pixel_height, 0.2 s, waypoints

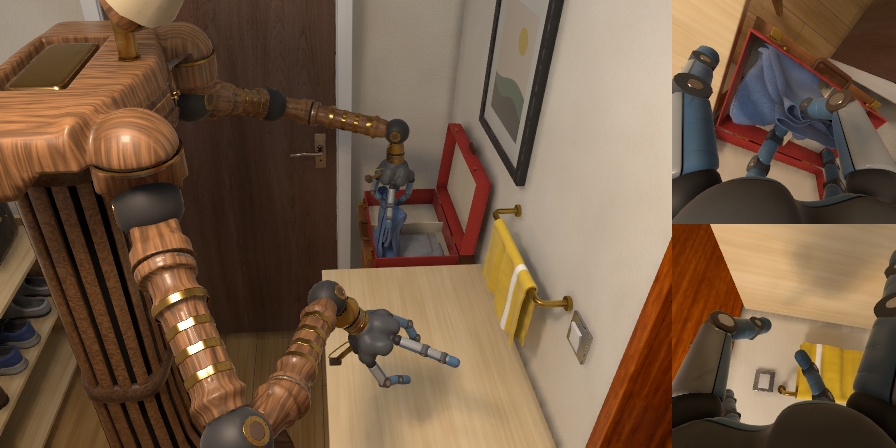R 164 1052 912, 67 74 3, 39 -38 84, 57, tips 0 -38 179, 146 0 157, 0 38 179, -146 0 158. L 190 1124 1679, 1 100 0, -98 1 20, 11, tips 0 29 176, 116 0 177, -6 -2 173, -116 0 177. Base. Camera 1341, 0 58 81, 100 1 0

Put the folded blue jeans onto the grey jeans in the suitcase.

R409362289500500500500t500499500i500500501m500500500r500500500 L401206210499501501489t500484491i501500500m506520484r500500500 B500500500
